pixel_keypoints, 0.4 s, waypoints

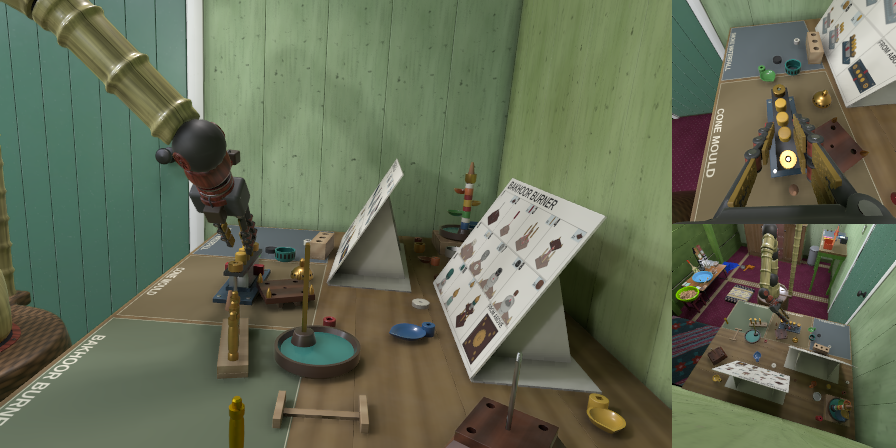R -199 32 956, 5 56 83, 99 9 -12, 31. Base. Camera 374, 6 -97 -22

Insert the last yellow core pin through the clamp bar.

R372419427369476437408482432 B500500500
